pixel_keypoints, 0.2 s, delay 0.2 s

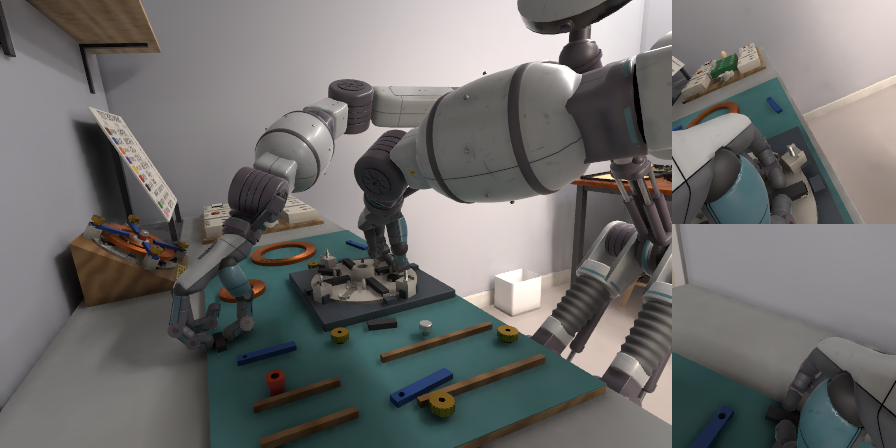R -177 183 571, 24 97 -7, -90 19 -39, 4, tips 24 40 133, 27 75 135, 9 55 93. L 111 87 735, 26 92 30, 38 19 -90, 1, tips 24 -42 133, 27 -73 136, 9 -55 79. Base. Camera 313, -9 -97 -25

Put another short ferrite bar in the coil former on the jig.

R367563501389674499376680502t500502498i501496498m500500499 L545432453561528445554521459t500506500i499493500m500501511 B500500500
